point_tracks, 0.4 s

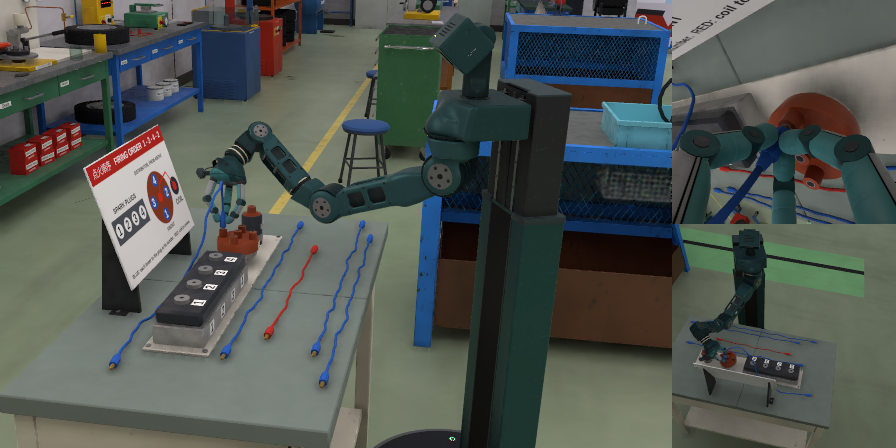R -287 -14 2046, -10 98 -15, 84 16 52, 7, tips 0 -15 150, 4 2 147, -13 8 151. Base. Camera 1659, 3 -94 -34
0: (228.1, 171.6, 2.064)
1: (217.7, 216.5, 2.039)
2: (227.2, 218.3, 2.053)
3: (0.000, -0.015, 0.150)
4: (0.004, 0.002, 0.147)
5: (-0.013, 0.008, 0.151)
base: (0.000, 0.000, 0.000)

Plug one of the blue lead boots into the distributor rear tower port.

0: (227.7, 177.5, 2.068)
1: (217.9, 222.6, 2.043)
2: (226.4, 224.1, 2.056)
3: (-0.001, 0.006, 0.138)
4: (-0.007, -0.004, 0.140)
5: (0.012, -0.013, 0.130)
